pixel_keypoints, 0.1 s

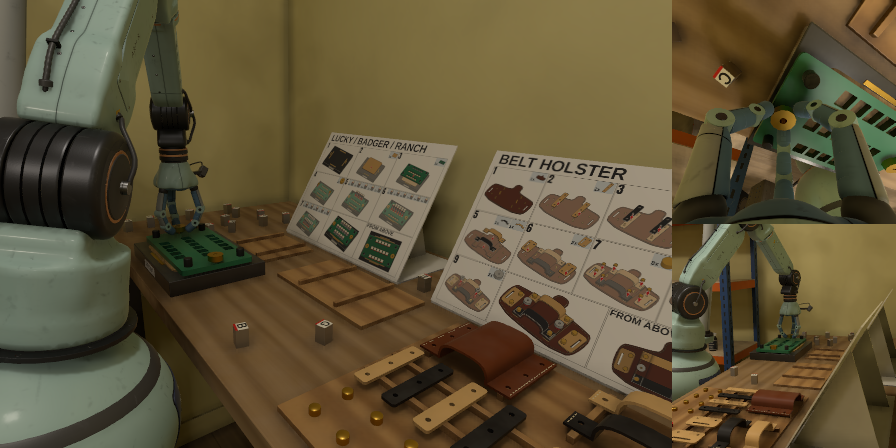R -361 5 967, -2 96 27, 59 23 -77, 28, tips 0 -22 146, 18 11 147, -21 12 146. Base. Camera 337, 3 -96 -27

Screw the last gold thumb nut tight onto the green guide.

R340424500335499493352503507t500496500i502501500m499501500 B500500500
